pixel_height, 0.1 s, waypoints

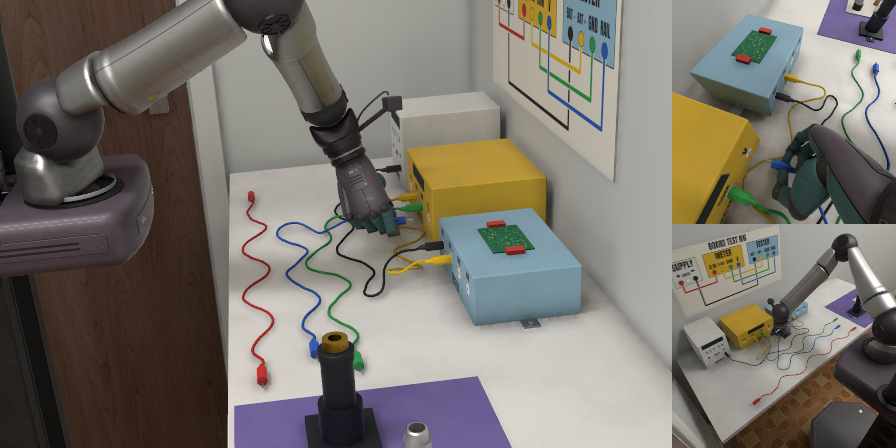R 56 575 1381, 38 83 41, 9 41 -91, 2, tips 18 34 106, 18 58 108, 6 45 63, -10 43 56, -22 42 51. Base. Camera 608, -3 38 93, 100 7 0

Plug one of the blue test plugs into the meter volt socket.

R412223033500499500498t501504498i501496498m500500500r500499501l501499501 B500500500
